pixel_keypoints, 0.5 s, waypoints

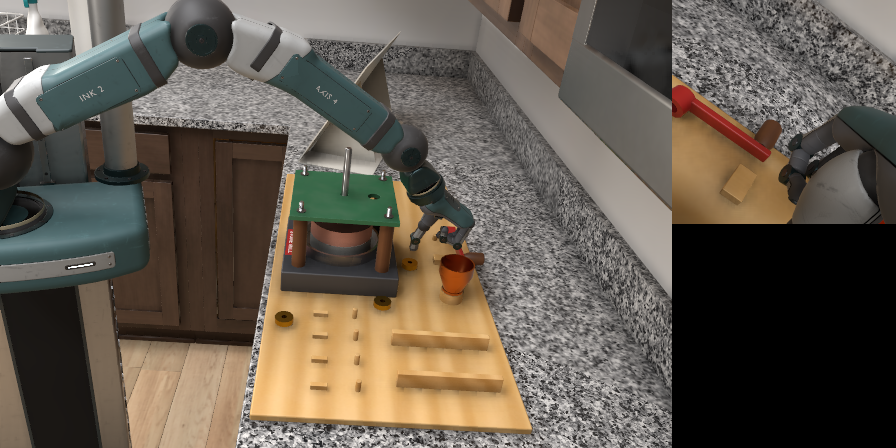R 190 48 1149, -15 78 60, 99 14 7, 25, tips 21 0 124, 19 39 86, 5 40 64. Base. Camera 1556, 8 -87 -49

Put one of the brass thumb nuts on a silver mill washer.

R619469497588544497614550498t499497500i500498496m500500500 B500500500
